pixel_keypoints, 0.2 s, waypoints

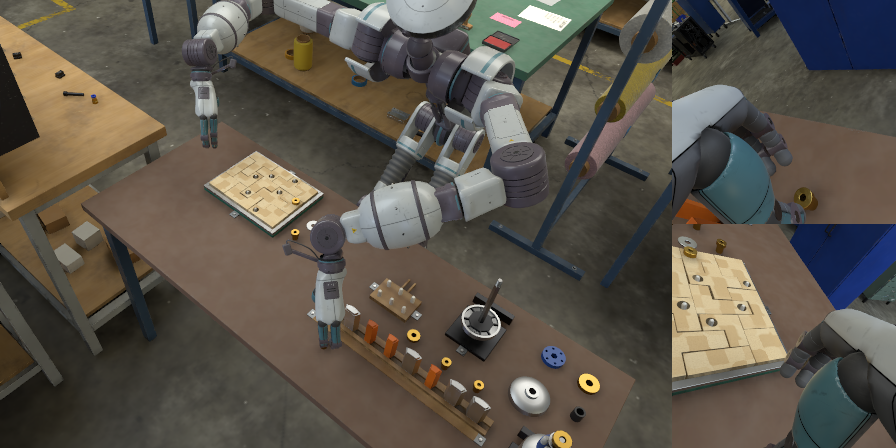R -400 -294 1771, -6 67 74, 9 74 -67, 79, tips 21 8 153, 30 108 155, 6 107 155. L -28 258 1339, -6 67 74, -18 -73 65, 42, tips 21 -26 153, 30 -89 155, 5 -89 155. Base. Camera 1243, 6 -68 -73

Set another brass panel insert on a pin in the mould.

R372317500377348502376380498t500500500i500500500m500500500 L490619509485643510489678507t500500500i500500500 B499500500
